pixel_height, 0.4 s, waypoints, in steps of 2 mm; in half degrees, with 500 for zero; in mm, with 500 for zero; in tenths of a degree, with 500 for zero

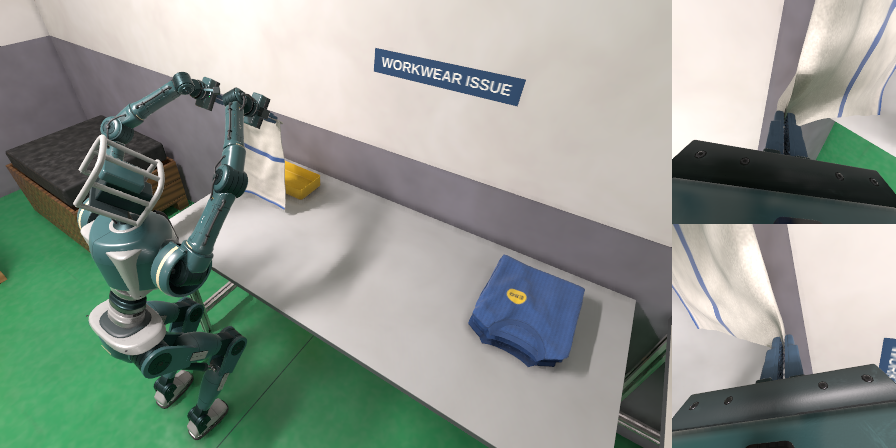R -235 650 1343, 45 63 63, 37 -78 51, 5. L -441 646 1485, 46 61 65, -35 79 -50, 4. Base. Camera 1923, 0 66 75, 100 0 0

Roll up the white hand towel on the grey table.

R281114635508500494501 L234097638508500495497 B500500500
